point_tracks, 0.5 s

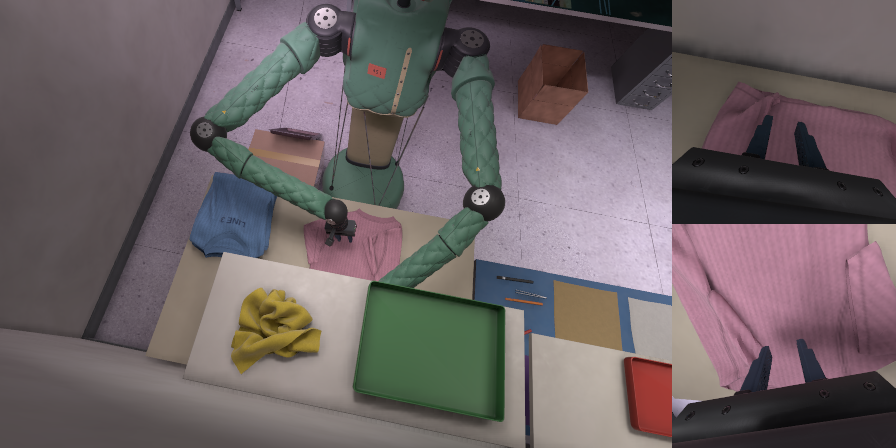R 36 59 1427, 19 48 86, -96 -8 25, 36. L 76 464 1279, -9 90 43, -98 -15 12, 32. Camera 1434, 4 -38 -93
0: (338.6, 223.3, 1.324)
1: (350.8, 238.4, 1.420)
2: (337.2, 237.1, 1.434)
10: (360.4, 327.4, 1.227)
11: (349.3, 351.9, 1.282)
12: (363.7, 354.8, 1.276)

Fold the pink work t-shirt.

0: (317.6, 230.8, 1.305)
1: (327.4, 249.1, 1.398)
2: (313.4, 247.0, 1.407)
10: (365.2, 305.6, 1.242)
11: (352.3, 328.4, 1.305)
12: (367.5, 331.4, 1.302)
